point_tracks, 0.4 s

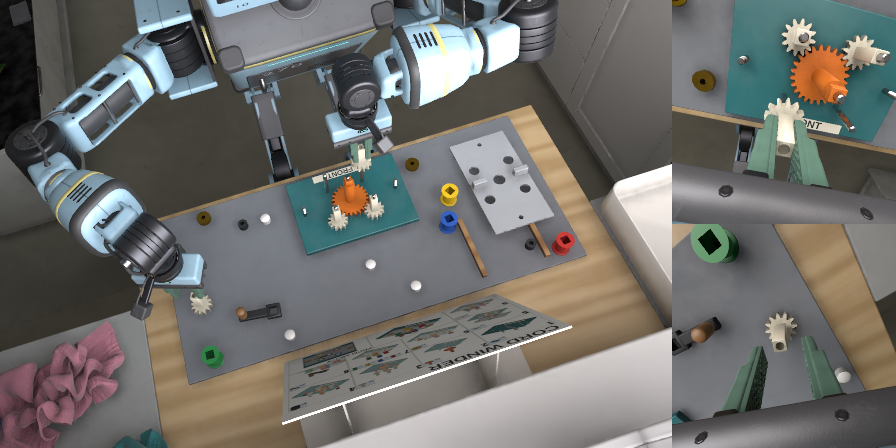R -273 124 1055, 8 46 88, -100 0 9, 35. L 48 -138 1122, 7 45 89, -95 29 -7, 14. Base. Camera 1062, -8 -45 -89
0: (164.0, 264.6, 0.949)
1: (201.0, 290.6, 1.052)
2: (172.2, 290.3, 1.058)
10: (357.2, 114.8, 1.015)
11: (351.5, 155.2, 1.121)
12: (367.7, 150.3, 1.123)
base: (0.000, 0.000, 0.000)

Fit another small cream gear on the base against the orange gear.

10: (357.2, 116.4, 1.019)
11: (354.8, 155.5, 1.125)
12: (364.4, 152.6, 1.127)
